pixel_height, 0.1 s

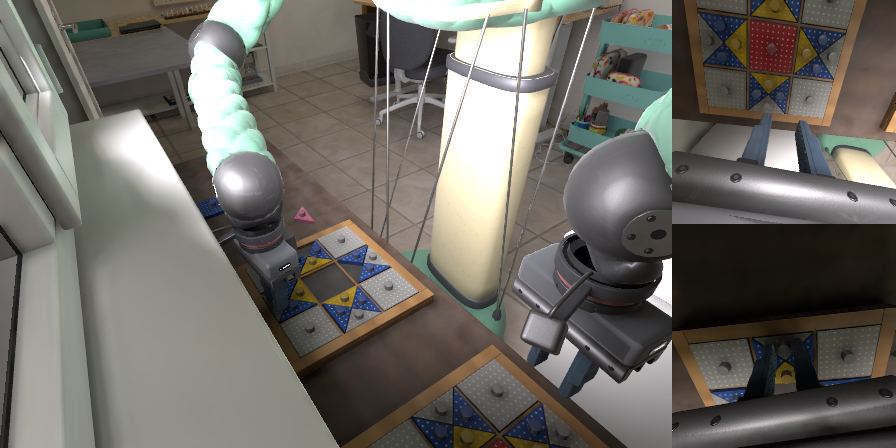R -127 464 428, 1 100 0, -62 0 79, 19. L 197 371 227, 0 100 0, -43 -1 91, 28. Base. Camera 502, -4 60 80, 100 7 0

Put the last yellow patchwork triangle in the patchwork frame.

R272288051500501500500 L554368131 B500500500
